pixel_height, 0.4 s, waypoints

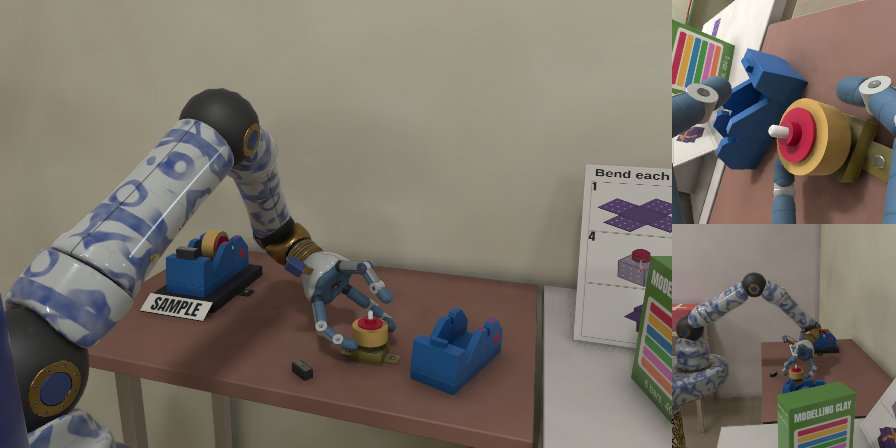R 55 387 783, 65 37 -66, -26 93 26, 82, tips 0 -49 146, 42 25 147, -42 24 147. Base. Camera 449, 0 29 96, 100 0 0

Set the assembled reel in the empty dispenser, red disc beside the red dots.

R373320062500500500484t500510494i491495494m509495494 B500500500
